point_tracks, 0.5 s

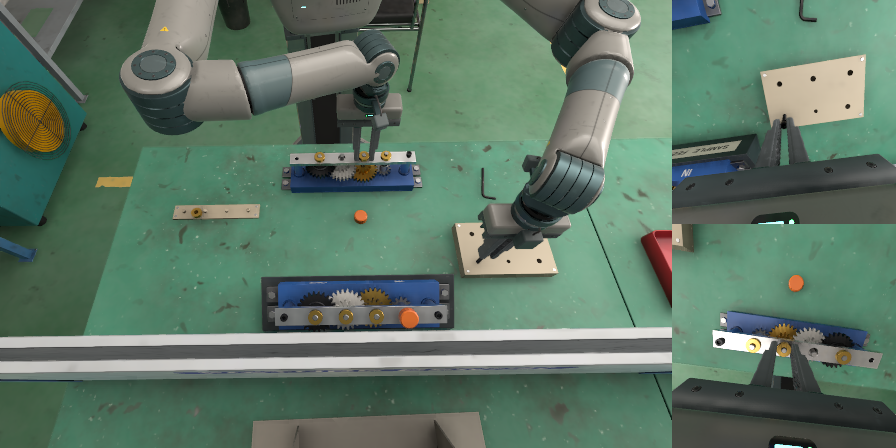R 68 -170 791, 1 44 90, -100 1 1, 25. L 323 59 686, 1 45 89, 100 -1 0, 11. Base. Camera 736, -1 -44 -90
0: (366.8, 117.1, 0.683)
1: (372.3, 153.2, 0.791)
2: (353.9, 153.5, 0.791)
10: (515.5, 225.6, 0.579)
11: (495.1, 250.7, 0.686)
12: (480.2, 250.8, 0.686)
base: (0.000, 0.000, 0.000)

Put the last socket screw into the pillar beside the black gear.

0: (366.6, 115.8, 0.679)
1: (375.5, 152.1, 0.787)
2: (350.4, 152.5, 0.787)
10: (525.4, 188.8, 0.501)
11: (497.6, 223.6, 0.608)
12: (486.9, 223.7, 0.608)
